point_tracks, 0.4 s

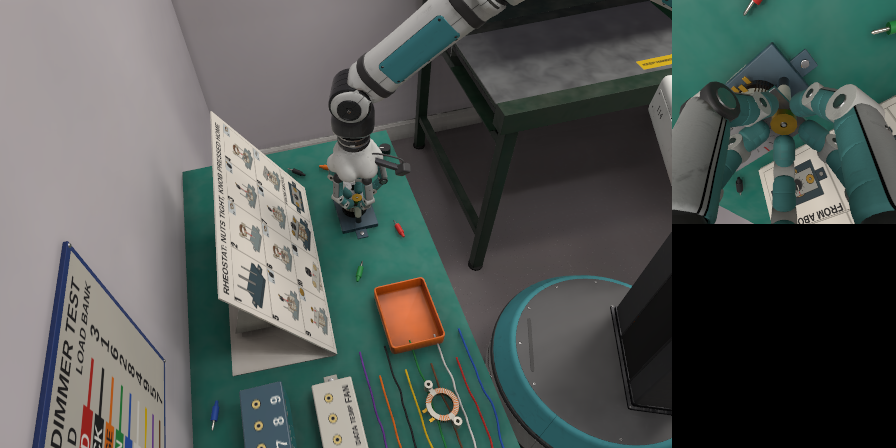R 43 -58 1049, 7 62 78, -99 16 -4, 25, tips 0 -21 147, 20 -6 147, 12 16 146, -12 17 147, -19 -6 146. Camera 884, -7 -62 -78
0: (353.6, 152.3, 0.955)
1: (366.8, 193.1, 1.050)
2: (345.2, 196.5, 1.048)
3: (0.000, -0.021, 0.147)
4: (0.020, -0.006, 0.147)
5: (0.012, 0.016, 0.146)
6: (-0.012, 0.017, 0.147)
7: (-0.019, -0.006, 0.146)

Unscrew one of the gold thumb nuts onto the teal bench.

0: (353.8, 152.3, 0.955)
1: (364.9, 199.8, 1.039)
2: (347.5, 190.1, 1.059)
3: (0.000, -0.021, 0.146)
5: (0.012, 0.016, 0.147)
6: (-0.012, 0.016, 0.147)
